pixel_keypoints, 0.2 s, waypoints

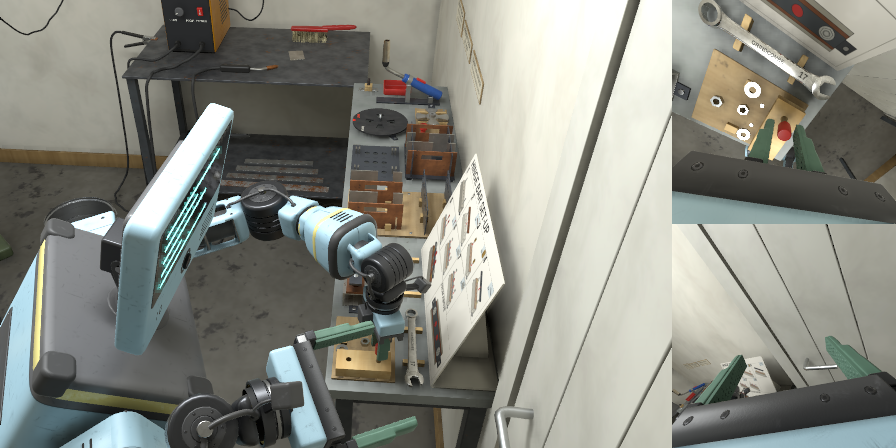R 53 173 703, 92 -18 36, 36 77 -52, 110. L 86 242 1216, -2 80 60, 25 59 -77, 27. Base. Camera 1827, 1 -79 -61

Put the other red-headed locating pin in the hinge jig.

R446769500 L546617500544688509541676492 B500500500
